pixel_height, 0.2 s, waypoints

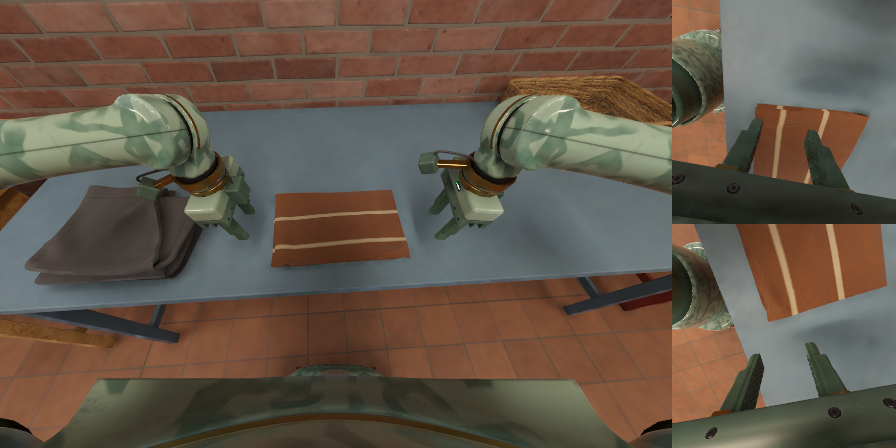R 206 368 253, -11 99 6, 0 -6 100, 48. L -181 366 252, 10 99 6, 1 -6 100, 48. Base. Head 0 56. Camera 497, 0 83 56, 100 0 0

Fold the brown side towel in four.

R438221129500500500500 L244221131500500500500 B503538447
